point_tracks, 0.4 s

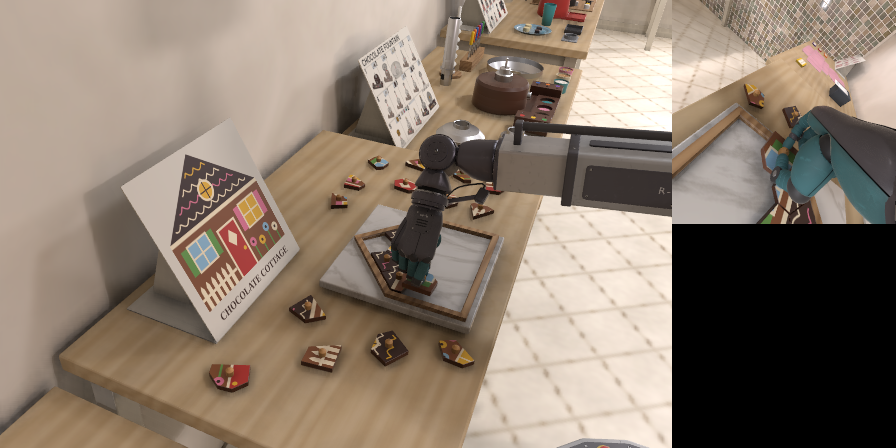R 152 105 1066, -3 83 55, -38 50 -78, 0, tips 18 36 104, 19 58 104, 7 33 70, -8 28 64, -17 31 57. Base. Camera 721, 4 -83 -55
0: (426.6, 226.1, 1.000)
1: (420.2, 277.6, 1.074)
2: (417.3, 284.0, 1.059)
3: (0.018, 0.036, 0.104)
4: (0.019, 0.058, 0.104)
5: (0.007, 0.033, 0.070)
6: (-0.008, 0.028, 0.064)
7: (-0.017, 0.031, 0.057)
base: (0.000, 0.000, 0.000)

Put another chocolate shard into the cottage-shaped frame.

0: (426.7, 228.2, 1.005)
1: (420.7, 279.1, 1.080)
2: (417.8, 285.5, 1.064)
3: (0.018, 0.039, 0.101)
4: (0.020, 0.052, 0.101)
5: (0.007, 0.032, 0.070)
7: (-0.016, 0.030, 0.058)
